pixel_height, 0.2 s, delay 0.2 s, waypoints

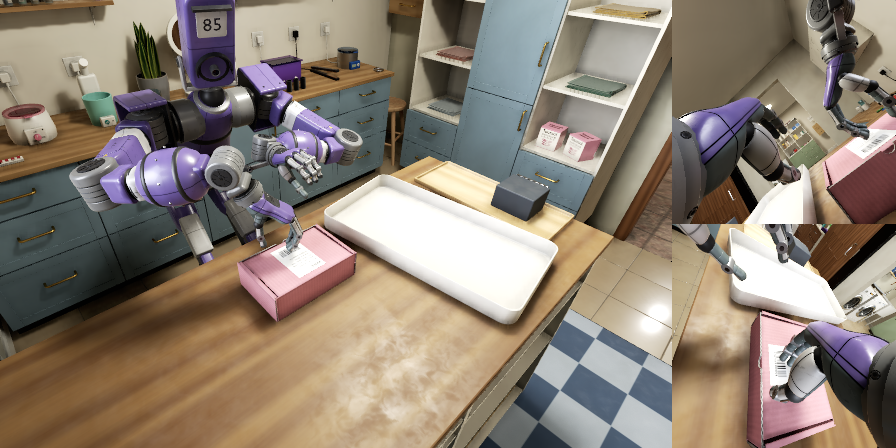R -124 585 716, -7 100 -7, 98 9 20, 43, tips 15 18 125, 21 76 125, 4 75 125, -12 76 121. L -60 521 860, 60 53 -60, -26 84 48, 60, tips 15 -9 125, 21 -84 126, 4 -84 125, -13 -85 122. Base. Camera 685, 2 60 80, 100 -3 0

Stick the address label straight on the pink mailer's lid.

R248227159500500500521t500489500i500511500m500511500r500511500 L306186163500500500499t500499500i500500500m500500500r500501500 B500500500
